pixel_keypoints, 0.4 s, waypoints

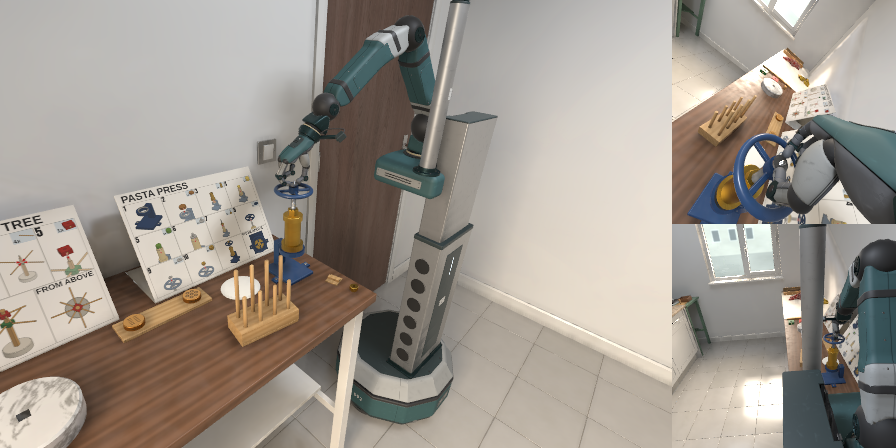R -122 -107 1011, -7 90 44, -79 22 -58, 9, tips 17 30 107, 18 62 108, 6 45 65. Base. Camera 1528, 8 -89 -45

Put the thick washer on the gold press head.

R457380501459443499453444504t500503498i501496498m500500500 B500500500
